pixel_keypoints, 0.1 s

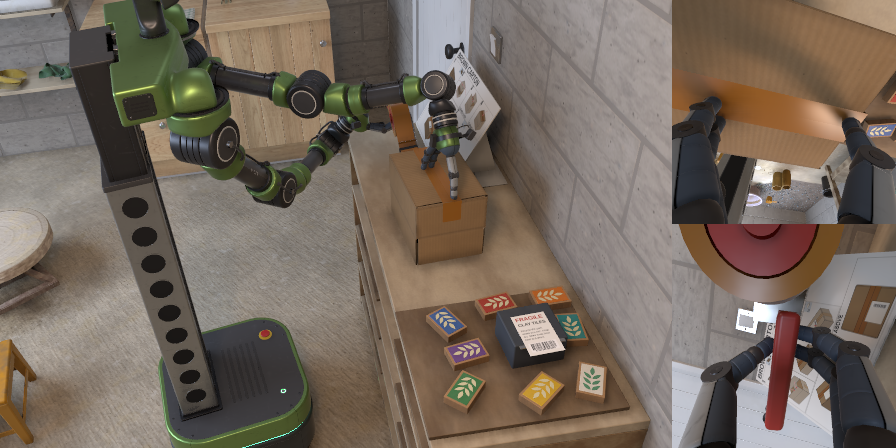R 182 -339 2046, 97 -9 -22, 16 93 33, 17, tips 0 -17 145, 12 19 146, -12 15 146. L 269 -117 1724, -2 80 60, 33 57 -75, 126, tips 0 75 145, 12 -75 146, -12 -74 147. Base. Camera 1193, -8 -79 -61

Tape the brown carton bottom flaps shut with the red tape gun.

R520341500558328501559338499t500520491i500478491m500487495 L608373502615455504590413500t500497501i500506502m500500500 B500500500
